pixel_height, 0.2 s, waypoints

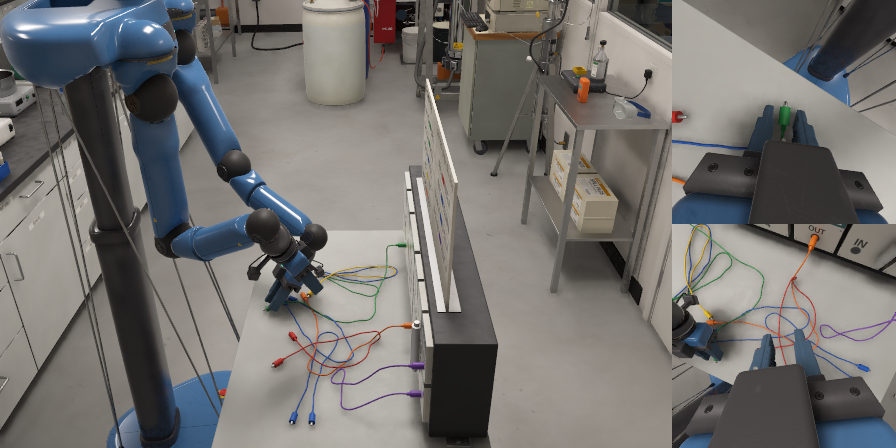R -79 874 1272, 43 87 25, 50 0 -86, 28. L -205 1068 1468, -54 82 -20, -34 0 94, 28. Base. Camera 1094, -1 49 87, 100 3 0

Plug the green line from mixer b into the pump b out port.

R312283221500502501500 L272303020500500500472 B500500500
